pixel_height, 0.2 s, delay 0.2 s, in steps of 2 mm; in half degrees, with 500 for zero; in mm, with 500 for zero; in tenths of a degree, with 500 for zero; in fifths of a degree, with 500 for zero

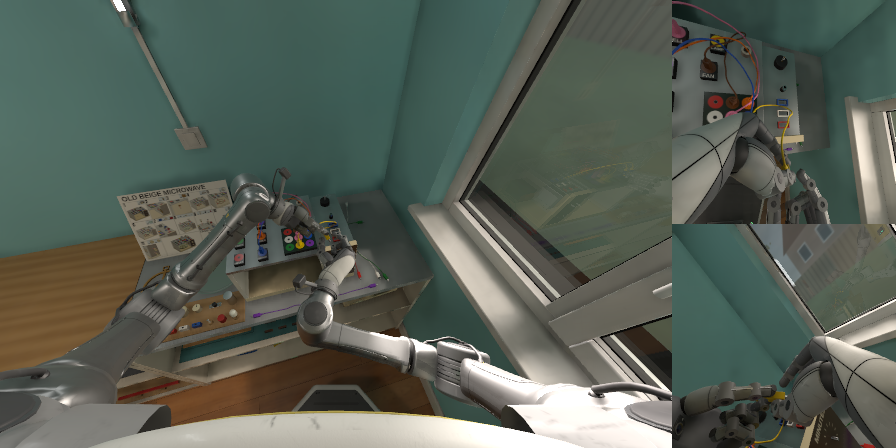R -20 511 392, -34 22 92, 91 -17 38, 10, tips 15 32 135, 17 70 136, 7 45 78, -11 44 71. L -35 508 414, 85 41 -35, 11 -77 -63, 0, tips 17 -39 134, 17 -61 135, 7 -49 68, -11 -46 60. Base. Head 0 49. Camera 1636, 0 75 66, 100 0 0

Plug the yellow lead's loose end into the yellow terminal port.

R333242563491498500499t500499500i499500500m500501502r500500500 L318231566509505504500t503472487i505526487m500501500r500500500 B500500500 E499500
